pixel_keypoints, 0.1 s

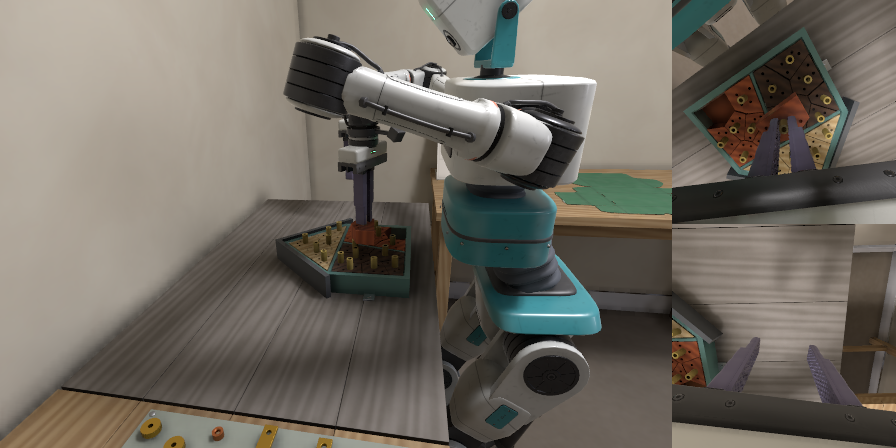R 56 -163 1181, 4 92 38, 35 -37 86, 72. L 64 -15 858, 3 93 38, -58 33 -75, 13. Base. Camera 452, -4 -92 -38

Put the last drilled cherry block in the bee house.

R516364500512427500521416500 L542402552540478557544474544 B500500500
